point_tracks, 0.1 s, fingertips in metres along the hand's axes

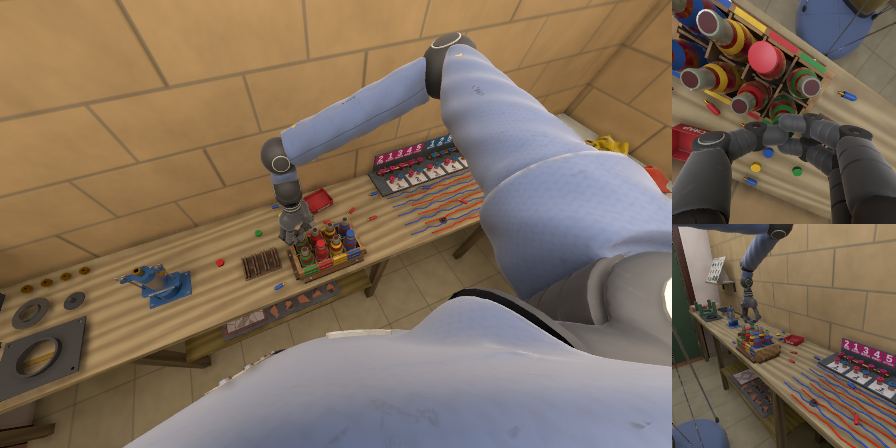R -135 42 876, 0 54 84, -64 64 -42, 0, tips 0 -7 156, 15 3 158, -15 3 158. Base. Head -15 57. Camera 1743, 0 -54 -84
0: (293.6, 215.8, 0.776)
1: (300.2, 232.5, 0.881)
2: (296.4, 236.1, 0.872)
3 thumb: (0.000, -0.007, 0.156)
4 index: (0.015, 0.003, 0.158)
5 middle: (-0.015, 0.003, 0.158)
base: (0.000, 0.000, 0.000)
head: (-0.260, 0.994)

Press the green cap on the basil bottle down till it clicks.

0: (294.1, 216.8, 0.781)
1: (300.7, 233.3, 0.886)
2: (296.8, 236.9, 0.877)
3 thumb: (0.000, -0.008, 0.157)
4 index: (0.015, 0.004, 0.159)
5 middle: (-0.015, 0.004, 0.159)
